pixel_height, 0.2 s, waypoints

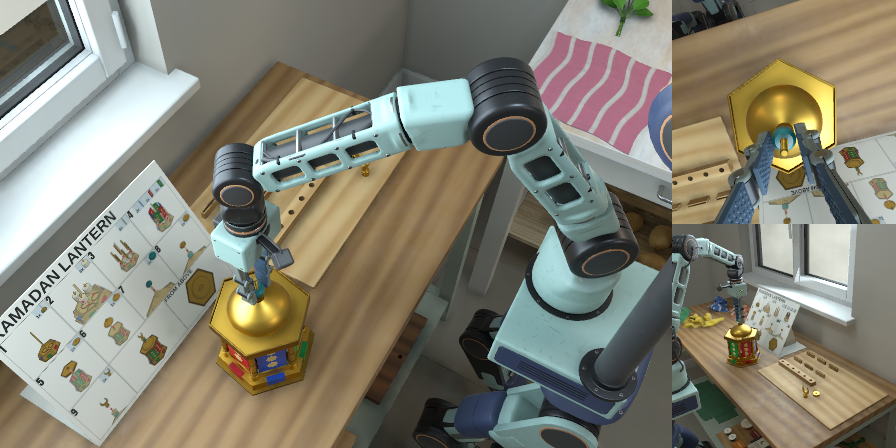R -124 1006 602, 0 100 0, -51 0 -86, 28. Base. Camera 1242, 1 81 59, 100 -1 0

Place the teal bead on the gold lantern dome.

R255284235500500500512 B500500500
